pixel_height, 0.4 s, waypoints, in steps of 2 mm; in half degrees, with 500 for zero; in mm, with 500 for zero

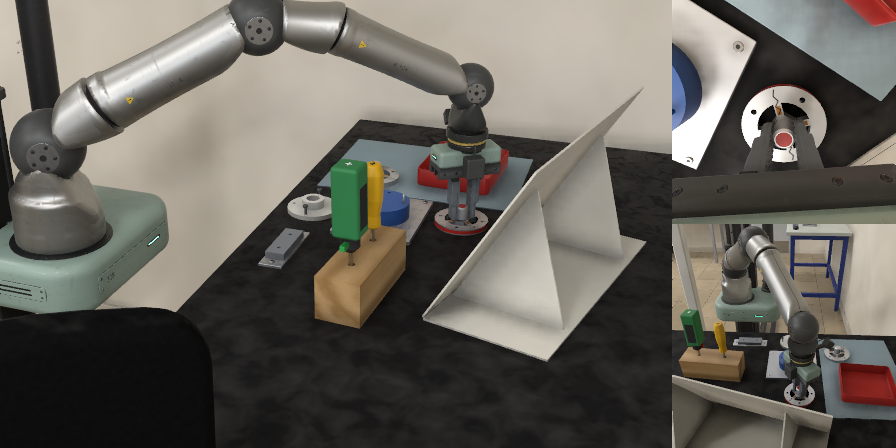R 216 690 1475, -1 100 0, 96 1 28, 21. Camera 1441, 0 44 90, 100 0 0

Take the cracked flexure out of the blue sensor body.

R461211374500500499522
